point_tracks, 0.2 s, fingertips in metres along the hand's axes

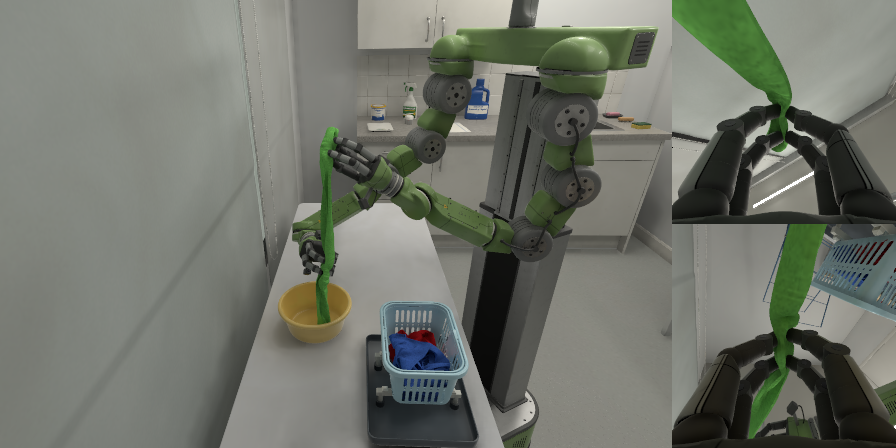R -29 113 1048, 29 34 -89, 91 20 37, 0, tips 16 -7 147, 18 8 147, -18 6 148, -18 -9 148. L -2 -174 917, -84 -46 -29, 35 -4 -94, 0, tips 16 7 148, 18 -9 147, -18 -7 147, -18 8 148. Base. Camera 821, -2 -89 -45
0: (313.2, 247.5, 1.156)
1: (320.6, 264.8, 1.045)
2: (327.4, 265.9, 1.052)
3 thumb: (0.016, -0.007, 0.147)
4 index: (0.018, 0.008, 0.147)
5 middle: (-0.018, 0.006, 0.148)
6 ring: (-0.018, -0.009, 0.148)
10: (375.5, 174.4, 0.952)
11: (335.6, 147.9, 0.908)
12: (332.6, 149.8, 0.927)
13 thumb: (0.016, 0.007, 0.148)
14 index: (0.018, -0.009, 0.147)
15 middle: (-0.018, -0.007, 0.147)
16 ring: (-0.018, 0.008, 0.148)
base: (0.000, 0.000, 0.000)

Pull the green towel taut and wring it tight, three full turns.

0: (314.9, 248.3, 1.160)
1: (320.4, 264.3, 1.046)
2: (327.5, 265.4, 1.053)
3 thumb: (0.018, 0.031, 0.118)
4 index: (0.018, -0.042, 0.102)
5 middle: (-0.018, -0.045, 0.100)
6 ring: (-0.018, 0.042, 0.102)
10: (373.1, 174.2, 0.946)
11: (332.8, 147.9, 0.900)
12: (329.9, 149.7, 0.919)
13 thumb: (0.019, -0.033, 0.117)
14 index: (0.018, 0.042, 0.103)
15 middle: (-0.018, 0.043, 0.102)
16 ring: (-0.018, -0.043, 0.100)
